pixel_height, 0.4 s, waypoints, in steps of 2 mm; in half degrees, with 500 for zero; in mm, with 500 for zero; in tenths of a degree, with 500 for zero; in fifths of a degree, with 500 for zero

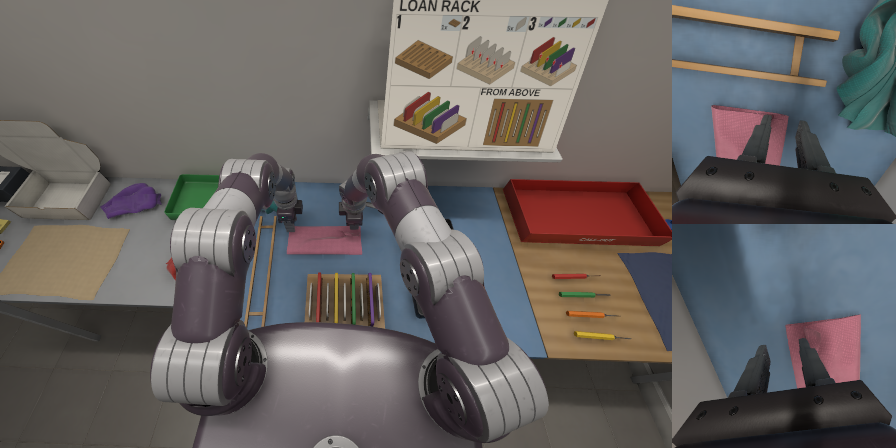R 60 818 542, 6 97 23, -1 23 -97, 42. L -150 845 544, 0 100 0, 4 0 100, 36. Base. Head 5 57. Camera 1676, 0 84 54, 100 0 0

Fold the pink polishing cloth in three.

R352219430499500499497 L291222415 E501500
